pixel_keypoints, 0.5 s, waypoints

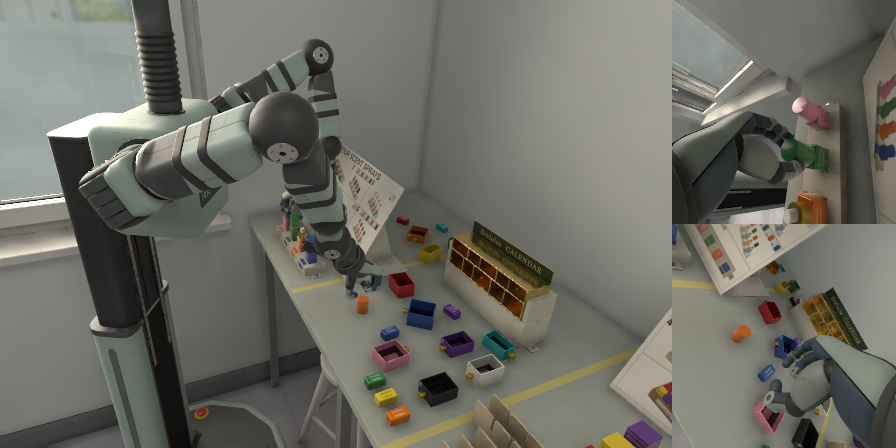R 55 155 969, -3 89 45, 77 -27 58, 12, tips 14 22 91, 14 57 91, 6 37 63, -8 34 56. L -125 -27 1359, -2 89 46, 93 18 -32, 27, tips 13 -20 104, 20 -60 105, 5 -59 105, -8 -36 47. Base. Camera 708, 2 -89 -46

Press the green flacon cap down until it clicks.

R527534500520608502528602498t500499500i500500500m500500500r500500499 L457423495466481494450476496t500504500i500497500m500496500r500502505 B500500500
